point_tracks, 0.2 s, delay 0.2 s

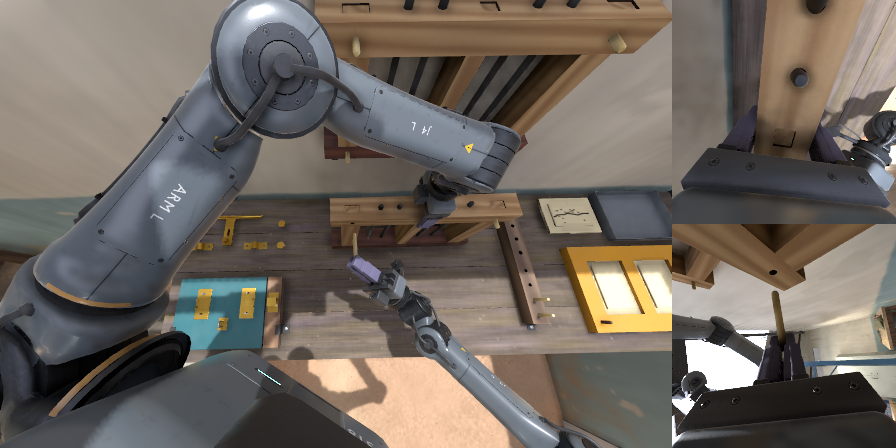R 45 93 544, -75 -61 -26, -52 30 80, 9. L 221 -33 598, 0 34 94, 3 94 -34, 64. Base. Camera 812, 0 -34 -94
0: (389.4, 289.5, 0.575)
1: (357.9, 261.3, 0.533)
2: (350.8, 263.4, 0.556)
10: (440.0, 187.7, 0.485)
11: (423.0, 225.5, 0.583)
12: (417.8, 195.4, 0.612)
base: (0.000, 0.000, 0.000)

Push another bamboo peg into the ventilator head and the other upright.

0: (388.0, 284.5, 0.578)
1: (354.9, 256.7, 0.540)
2: (350.0, 258.3, 0.556)
10: (439.8, 188.0, 0.485)
11: (422.4, 223.8, 0.586)
12: (418.0, 197.3, 0.611)
